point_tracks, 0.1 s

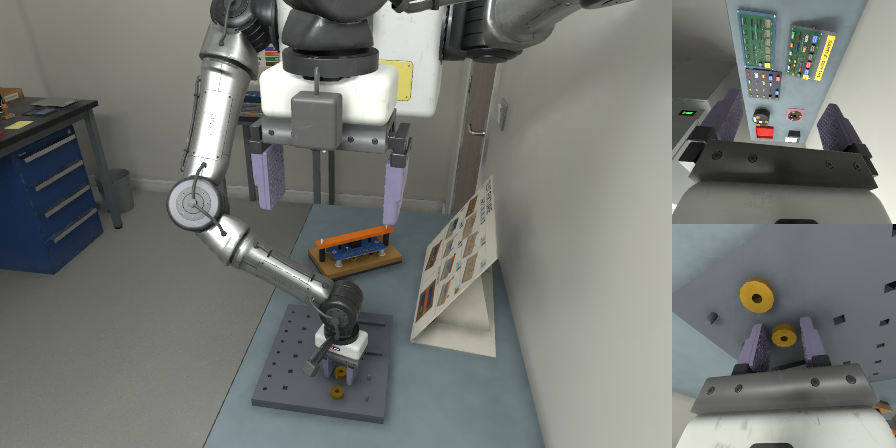R 11 304 960, 0 87 50, -91 -21 36, 39. L -4 -25 390, 0 87 50, 97 12 -21, 94. Base. Camera 779, 0 -87 -50
0: (340.6, 325.6, 0.901)
1: (353.4, 373.9, 0.950)
2: (327.4, 364.8, 0.971)
10: (329.6, 42.9, 0.331)
11: (397.5, 201.2, 0.379)
12: (266.8, 186.6, 0.402)
base: (0.000, 0.000, 0.000)

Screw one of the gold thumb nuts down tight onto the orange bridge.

0: (340.5, 325.6, 0.901)
1: (348.6, 372.3, 0.954)
2: (331.8, 366.5, 0.967)
10: (329.4, 43.1, 0.331)
11: (397.3, 201.3, 0.379)
12: (266.7, 186.6, 0.403)
